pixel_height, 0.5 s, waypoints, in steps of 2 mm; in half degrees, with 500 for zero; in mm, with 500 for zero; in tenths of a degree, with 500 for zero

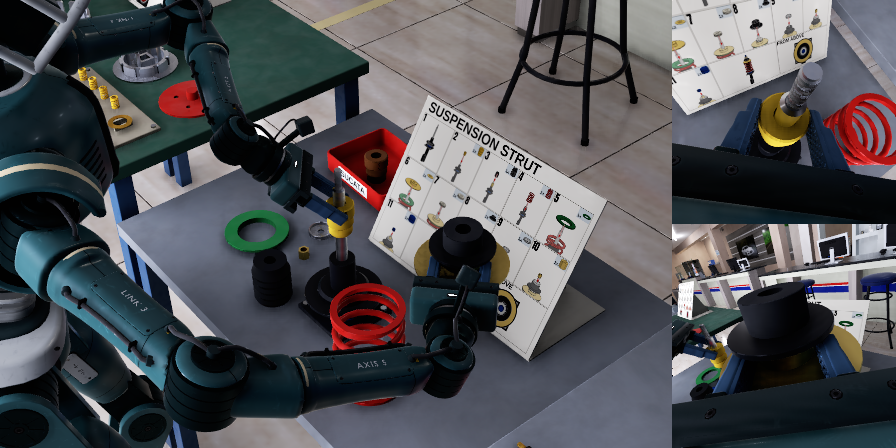R 133 938 1089, 19 0 98, 98 0 -19, 54. L -40 1048 1351, 76 65 -2, -3 0 -100, 46. Base. Camera 2022, -3 63 78, 100 4 0

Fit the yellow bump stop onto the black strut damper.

R461254543501500500488 L339232459500500500491 B500500500
